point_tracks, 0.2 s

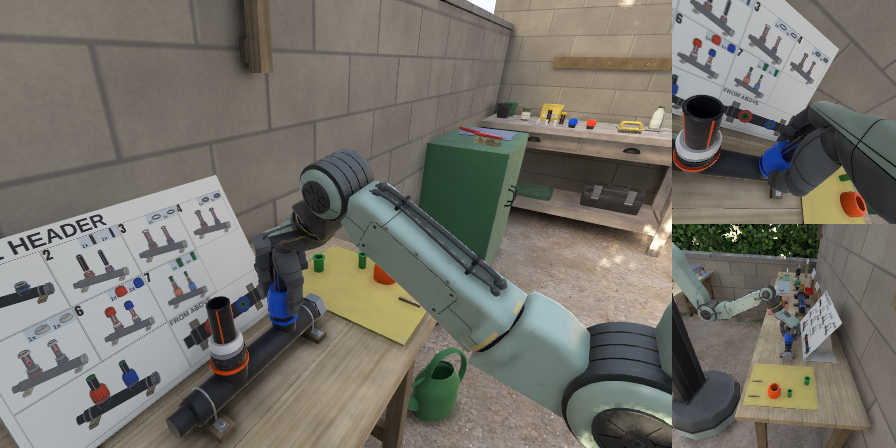R -91 121 588, -2 90 43, -58 -36 73, 44, tips 19 23 149, 31 87 150, 8 87 150, -14 50 68. Base. Camera 475, 2 -90 -43
0: (278.4, 231.1, 0.537)
1: (291.0, 304.1, 0.565)
2: (273.4, 284.9, 0.612)
3: (0.019, 0.023, 0.149)
4: (0.031, 0.087, 0.150)
5: (0.008, 0.087, 0.150)
6: (-0.014, 0.050, 0.068)
base: (0.000, 0.000, 0.000)

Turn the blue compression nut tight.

0: (278.4, 231.1, 0.537)
1: (284.3, 303.0, 0.567)
2: (279.4, 285.8, 0.610)
3: (0.021, 0.038, 0.146)
4: (0.030, 0.079, 0.149)
5: (0.007, 0.080, 0.149)
6: (-0.014, 0.052, 0.068)
